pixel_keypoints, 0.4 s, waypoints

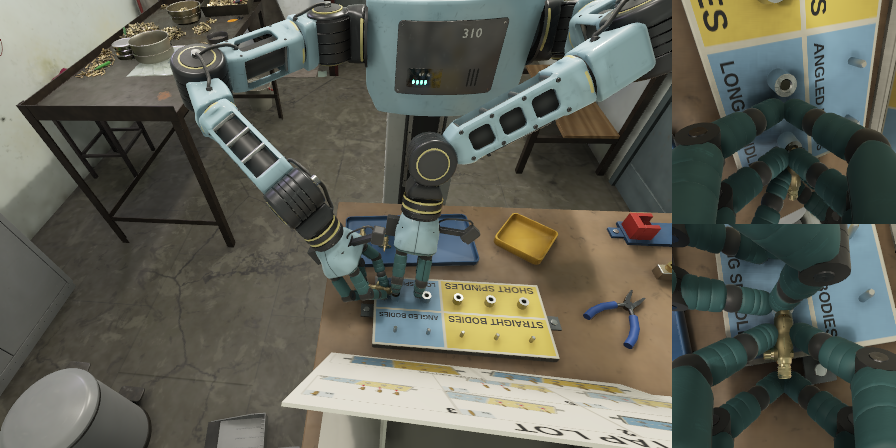R 64 114 625, 56 68 46, -27 68 -68, 5, tips 19 -10 130, 19 10 131, -19 5 130, -19 -5 129. L 122 105 612, -6 90 43, -24 40 -88, 0, tips 19 6 131, 19 -7 131, -19 -3 130, -19 10 129. Base. Camera 567, -6 -67 -74

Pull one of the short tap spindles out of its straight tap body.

R492529506532590504529604510t500521489i500465475m500470477r500530477 L579505515570603518571593517t500498499i500504498m500503499r500493500 B500500500
